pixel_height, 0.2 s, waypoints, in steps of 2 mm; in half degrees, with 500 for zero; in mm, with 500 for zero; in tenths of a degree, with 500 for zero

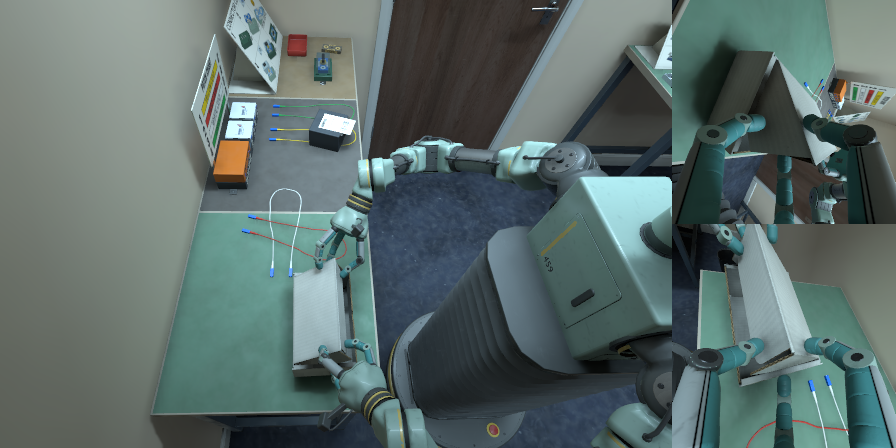R 23 783 397, -38 62 -69, -85 7 53, 52, tips 0 -34 147, 30 17 147, -29 17 147. L 34 782 186, -42 62 66, -76 -64 11, 50, tips 0 33 147, 28 -16 147, -29 -17 147. Base. Camera 1774, 4 83 55, 100 -4 0

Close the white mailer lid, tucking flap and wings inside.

R333267491507503512499t500500500i500499500m500500500 L338356490492496511497t500498500i500500500m501501500 B500500500
